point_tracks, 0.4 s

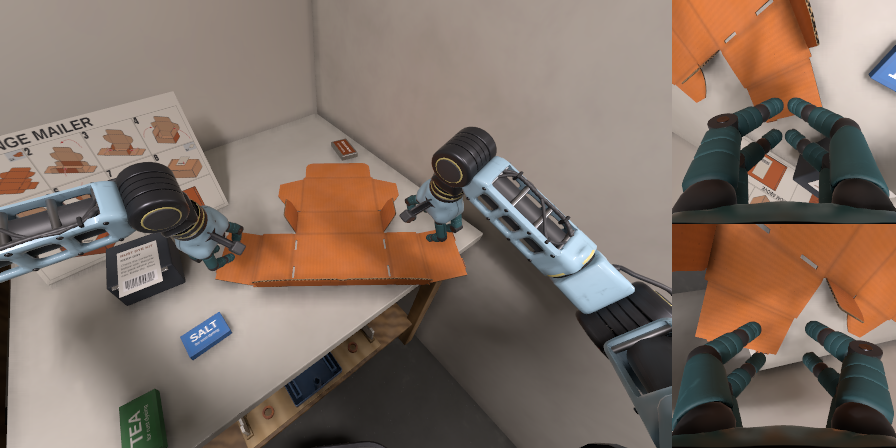R 199 -5 624, 6 42 90, -52 -76 39, 41, tips 18 -29 131, 19 28 131, -19 28 131, -19 -28 131. L -218 47 567, 5 36 93, -44 84 -30, 3, tips 19 11 130, 19 -8 130, -19 -9 130, -19 9 130. Base. Head -6 48. Camera 568, 0 -67 -75
0: (443.0, 192.0, 0.515)
1: (436.8, 231.8, 0.612)
2: (418.3, 210.3, 0.636)
3: (0.018, -0.029, 0.131)
4: (0.019, 0.028, 0.131)
5: (-0.019, 0.028, 0.131)
6: (-0.019, -0.028, 0.131)
10: (193.1, 225.3, 0.456)
11: (220.7, 251.9, 0.564)
12: (227.2, 241.7, 0.571)
13: (0.019, 0.011, 0.130)
14: (0.019, -0.008, 0.130)
15: (-0.019, -0.009, 0.130)
16: (-0.019, 0.009, 0.130)
base: (0.000, 0.000, 0.000)
head: (-0.099, 0.839)

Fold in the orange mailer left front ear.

0: (389.5, 198.4, 0.527)
1: (394.2, 230.1, 0.631)
2: (367.4, 222.0, 0.640)
10: (200.2, 254.5, 0.428)
11: (236.4, 275.5, 0.537)
12: (249.7, 266.9, 0.536)
13: (0.019, 0.013, 0.131)
14: (0.019, -0.013, 0.131)
15: (-0.019, -0.013, 0.131)
16: (-0.019, 0.013, 0.131)
head: (-0.100, 0.838)
